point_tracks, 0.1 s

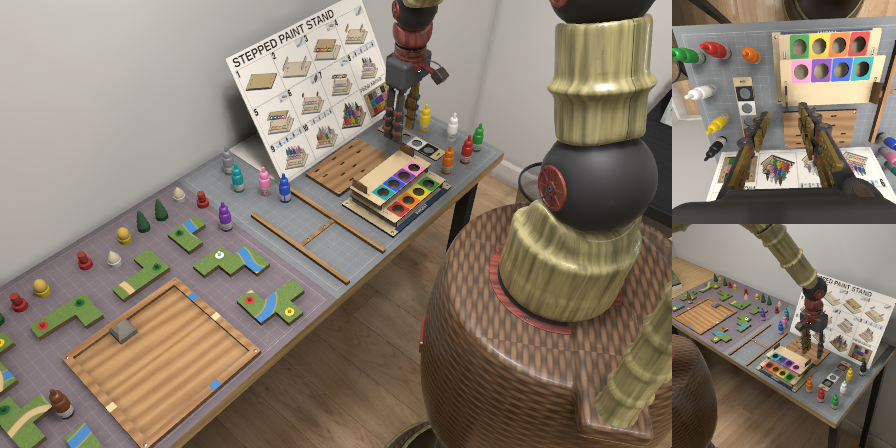R 147 -217 1336, -1 69 72, -67 53 -52, 47. Base. Camera 1722, 0 -69 -72
0: (406.0, 78.7, 1.249)
1: (410.2, 118.8, 1.353)
2: (391.5, 132.3, 1.318)
base: (0.000, 0.000, 0.000)

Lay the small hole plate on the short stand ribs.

0: (416.8, 74.1, 1.289)
1: (420.9, 112.7, 1.394)
2: (401.8, 126.7, 1.357)
